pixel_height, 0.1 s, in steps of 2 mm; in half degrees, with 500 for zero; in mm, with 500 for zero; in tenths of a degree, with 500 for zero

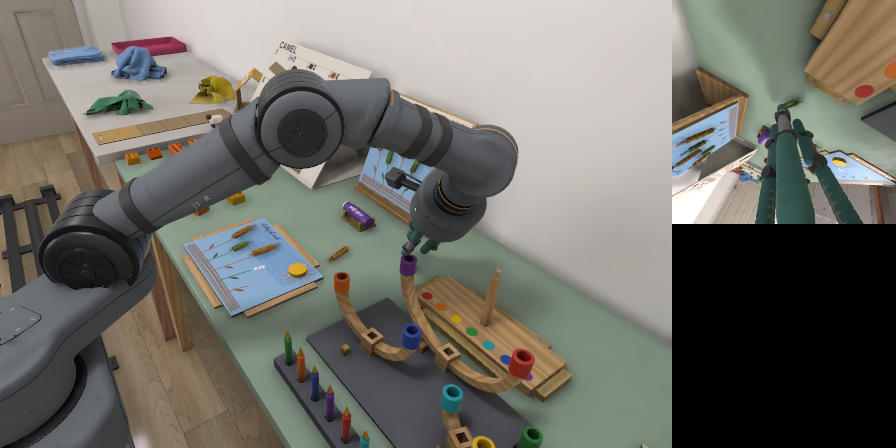R 148 488 680, -12 83 55, 19 56 -80, 27. Base. Camera 1276, 0 55 84, 100 -1 0

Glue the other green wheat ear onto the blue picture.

R416247392500501500500 B500500500
